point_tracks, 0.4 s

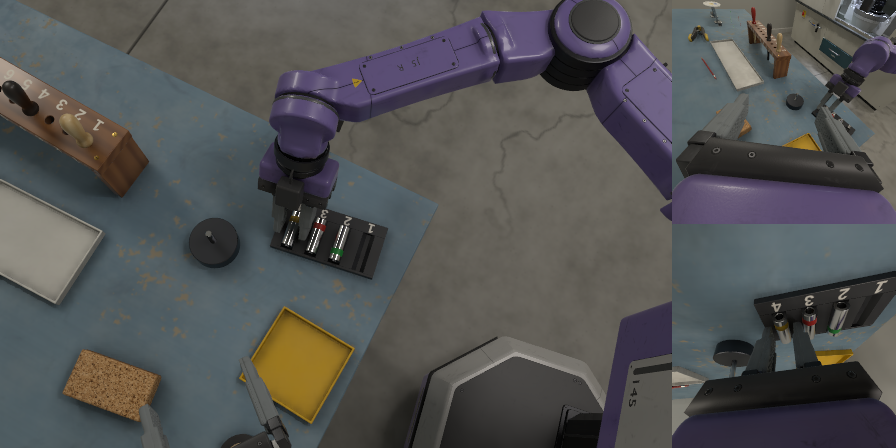R -62 0 861, -13 66 74, 95 30 -10, 27. L -133 171 594, -41 -66 63, 90 -41 16, 94. Camera 1700, 0 -31 -95
0: (299.1, 161.7, 0.772)
1: (276.3, 218.2, 0.864)
2: (307.3, 228.1, 0.859)
10: (238.5, 512.6, 0.519)
11: (253.3, 369.8, 0.603)
12: (145.7, 422.8, 0.585)

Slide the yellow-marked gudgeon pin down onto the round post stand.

0: (299.0, 162.5, 0.775)
1: (285.1, 221.6, 0.865)
2: (298.2, 225.8, 0.863)
10: (238.8, 512.7, 0.519)
11: (253.5, 369.9, 0.603)
12: (145.9, 422.9, 0.585)
